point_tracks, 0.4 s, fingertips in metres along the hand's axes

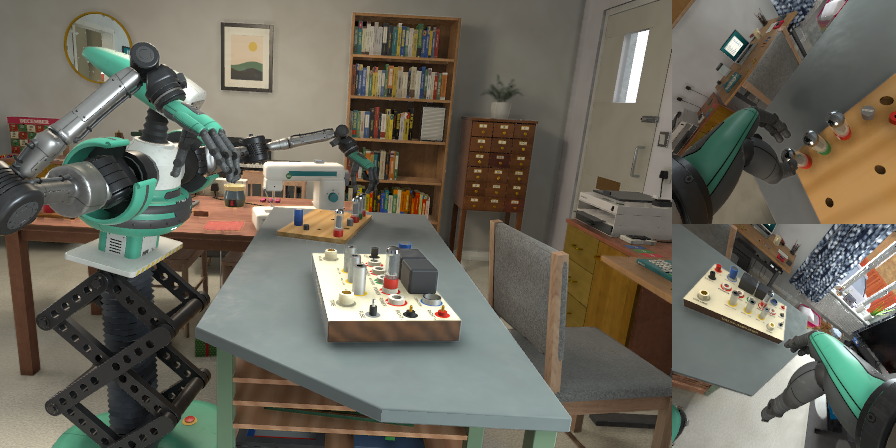R -249 -96 940, -4 97 24, 99 8 -14, 96, tips 15 -12 123, 21 106 124, 4 106 125, -13 107 122, -28 104 102. L 98 -130 1836, -5 97 23, -91 -14 38, 35, tips 15 -21 124, 24 -72 125, 6 -72 125, -10 -41 66, -21 -39 59. Base. Camera 433, 5 -97 -24
0: (202.7, 107.4, 0.912)
1: (175.0, 170.3, 0.948)
2: (233.2, 174.3, 0.933)
3 thumb: (0.015, -0.012, 0.123)
4 index: (0.021, 0.106, 0.124)
5 middle: (0.004, 0.106, 0.125)
6 ring: (-0.013, 0.107, 0.122)
7 little: (-0.028, 0.104, 0.102)
10: (363.5, 155.4, 1.808)
11: (354.5, 187.0, 1.847)
12: (368.5, 188.7, 1.825)
13 thumb: (0.015, -0.021, 0.124)
14 index: (0.024, -0.072, 0.125)
15 middle: (0.006, -0.072, 0.125)
16 ring: (-0.010, -0.041, 0.066)
17 little: (-0.021, -0.039, 0.059)
base: (0.000, 0.000, 0.000)

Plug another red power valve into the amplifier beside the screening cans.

0: (202.8, 107.4, 0.912)
1: (175.1, 170.3, 0.948)
2: (233.3, 174.3, 0.933)
10: (364.8, 152.9, 1.820)
11: (355.7, 184.5, 1.856)
12: (370.0, 185.9, 1.839)
